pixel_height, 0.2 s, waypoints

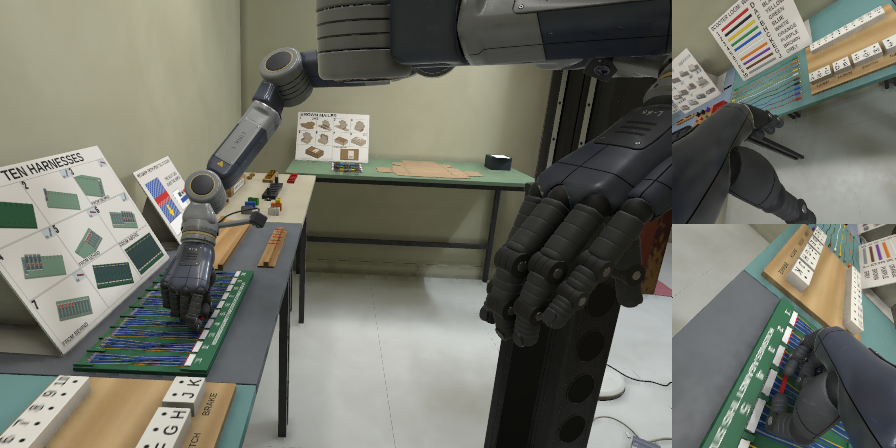R -217 403 714, 0 100 0, -2 0 -100, 12, tips 17 26 107, 18 64 108, 6 43 72, -10 40 65, -21 39 58. L 169 136 295, 0 100 0, 94 0 33, 96, tips 15 12 123, 21 -106 124, 4 -106 125, -13 -107 122, -28 -104 102. Base. Camera 411, 1 28 96, 100 -4 0

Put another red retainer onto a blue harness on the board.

R199324007500500500499t500500499i500500500m500500500r500501500l500500500 L567300274 B500500500
